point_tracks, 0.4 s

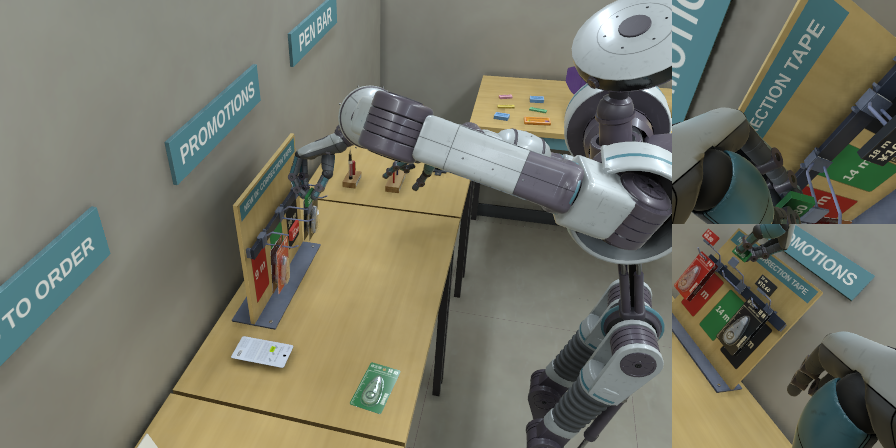R 211 -141 1995, -52 67 52, -84 -29 -46, 66, tips 22 -1 153, 21 116 155, 8 55 93. L -72 -85 1660, -18 97 14, 97 19 -11, 5, tips 21 -42 153, 34 -65 155, 9 -70 154. Base. Camera 1183, -4 -83 -56
0: (423.5, 151.4, 1.933)
1: (411.6, 183.3, 2.015)
2: (390.4, 174.5, 1.976)
3: (0.022, -0.001, 0.153)
4: (0.021, 0.116, 0.155)
5: (0.008, 0.055, 0.093)
10: (315.7, 146.4, 1.643)
11: (312.5, 192.0, 1.659)
12: (303.4, 190.3, 1.661)
13: (0.021, -0.042, 0.153)
14: (0.034, -0.065, 0.155)
15: (0.009, -0.070, 0.154)
base: (0.000, 0.000, 0.000)

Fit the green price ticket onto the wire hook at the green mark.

0: (423.5, 151.4, 1.933)
1: (411.6, 183.3, 2.015)
2: (390.3, 174.5, 1.976)
4: (0.022, 0.116, 0.155)
10: (316.1, 147.3, 1.644)
11: (311.7, 192.7, 1.660)
12: (304.4, 191.3, 1.662)
13: (0.022, -0.048, 0.152)
14: (0.033, -0.061, 0.154)
15: (0.009, -0.068, 0.153)
